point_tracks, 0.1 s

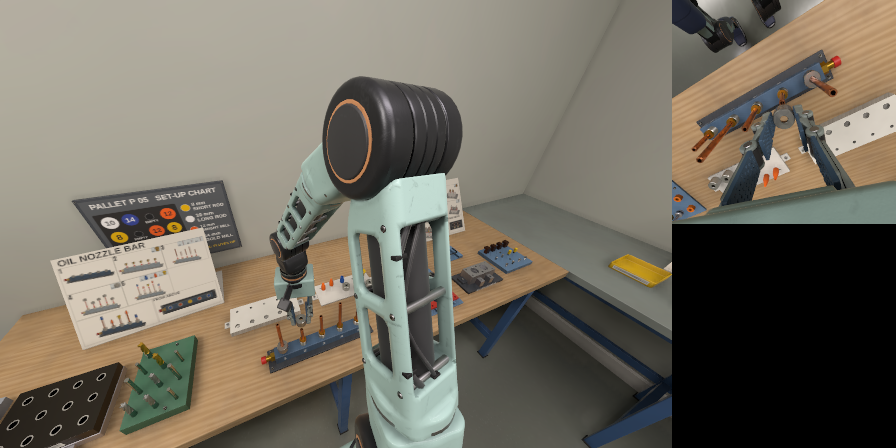R -103 271 654, 0 83 56, -99 8 -12, 31. Base. Camera 740, 0 -83 -55
0: (295.5, 288.7, 0.586)
1: (308.3, 314.7, 0.657)
2: (290.8, 316.9, 0.651)
base: (0.000, 0.000, 0.000)

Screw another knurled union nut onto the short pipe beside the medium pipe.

0: (295.4, 293.7, 0.578)
1: (302.9, 320.1, 0.647)
2: (296.0, 322.1, 0.642)
